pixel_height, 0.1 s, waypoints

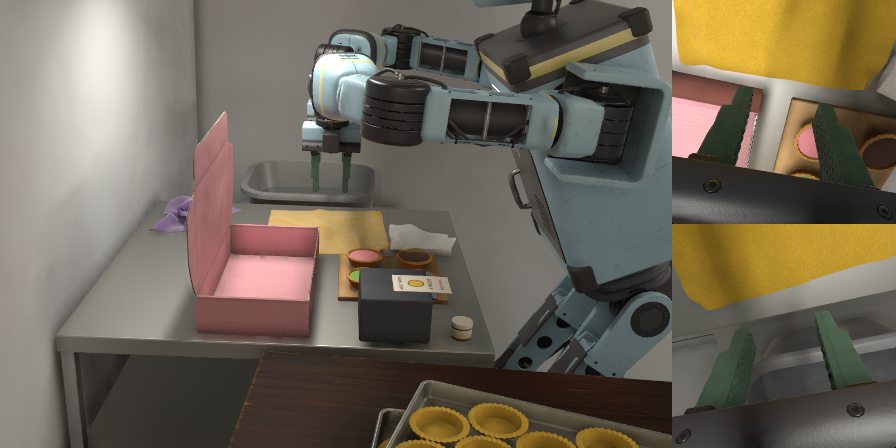R 3 446 1637, -1 100 1, -100 -1 2, 45. L 3 446 1418, 0 100 0, 100 0 -3, 46. Base. Camera 580, 1 35 94, 100 -3 0

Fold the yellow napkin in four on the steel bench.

R330160123500500500500 L329190123500500500500 B500500500
